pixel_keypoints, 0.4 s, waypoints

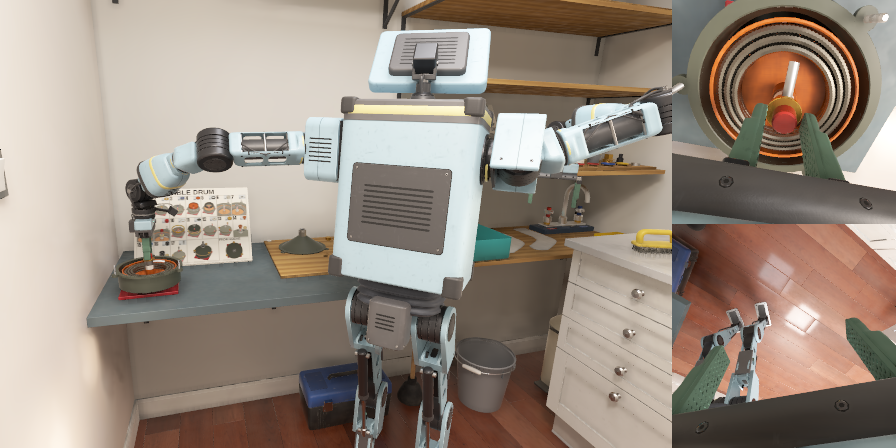R 669 -70 1297, -3 97 25, 90 13 -41, 110. L -598 96 1330, -3 97 25, 30 25 -92, 32. Base. Camera 1359, 3 -97 -25

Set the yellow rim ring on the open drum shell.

R719407500 L310481498313538502314533495 B500500500
